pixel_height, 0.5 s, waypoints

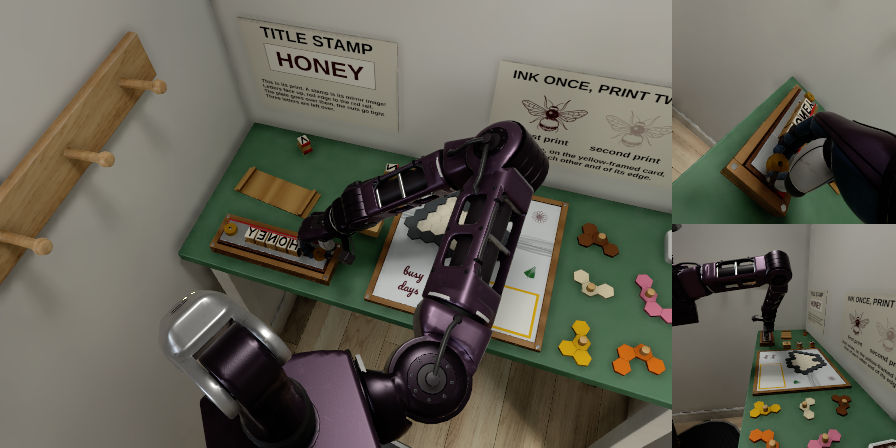R -129 939 541, 0 100 0, -95 0 31, 19, tips 13 23 104, 20 54 105, 6 56 106, -8 35 49, -18 34 45. Base. Camera 980, -9 84 54, 99 10 0

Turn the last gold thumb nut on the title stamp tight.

R319251041500537499485t501508498i499497499m499493497r499502499l500501499 B500500500
